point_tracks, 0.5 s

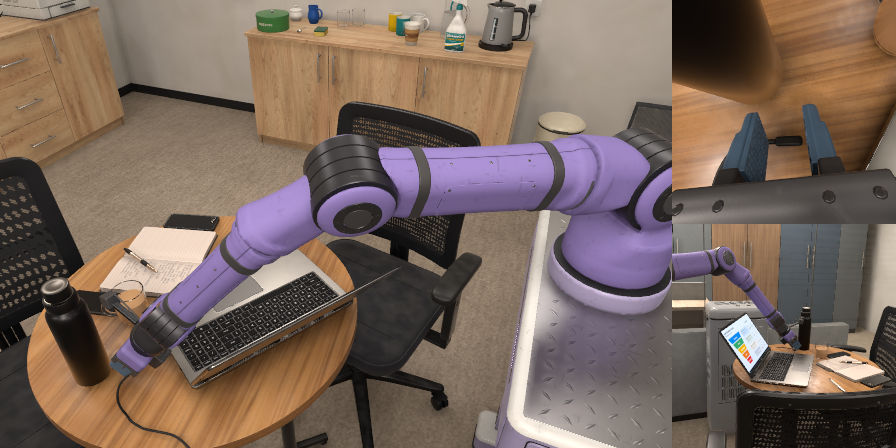R -398 257 962, -62 50 61, 30 -56 77, 34. Camera 805, 0 -81 -58
0: (152.1, 334.1, 0.889)
1: (118.1, 368.1, 0.941)
2: (135.6, 346.4, 0.983)

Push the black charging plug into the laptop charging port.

0: (153.2, 335.6, 0.891)
1: (119.3, 368.5, 0.944)
2: (135.8, 348.1, 0.983)
